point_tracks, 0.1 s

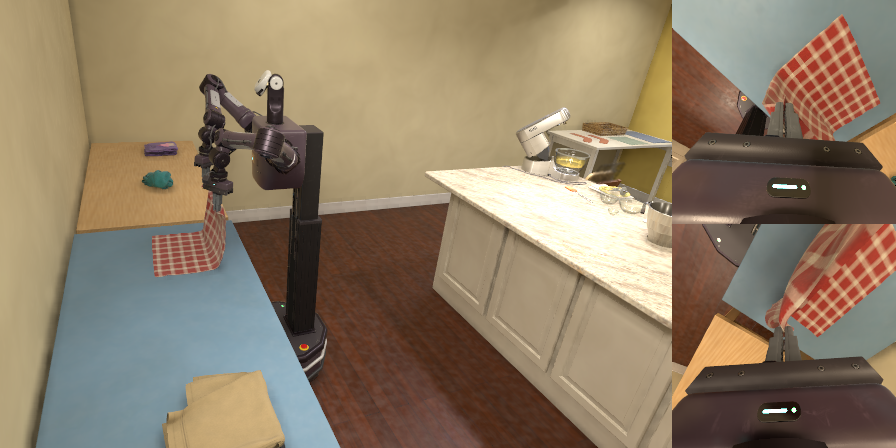R -595 -199 2127, -15 91 39, -39 31 -87, 3. L -475 -64 1865, -15 91 40, -91 -28 30, 2. Base. Camera 1846, 8 -90 -42
0: (205.5, 153.9, 2.080)
1: (206.0, 178.7, 2.137)
2: (202.9, 179.9, 2.117)
10: (217.4, 178.5, 1.817)
11: (213.7, 206.1, 1.868)
12: (218.3, 207.6, 1.862)
base: (0.000, 0.000, 0.000)

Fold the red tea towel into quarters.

0: (202.7, 159.7, 2.092)
1: (204.4, 184.0, 2.152)
2: (201.0, 185.5, 2.131)
10: (213.4, 184.9, 1.828)
11: (211.3, 212.3, 1.880)
12: (215.4, 213.5, 1.874)
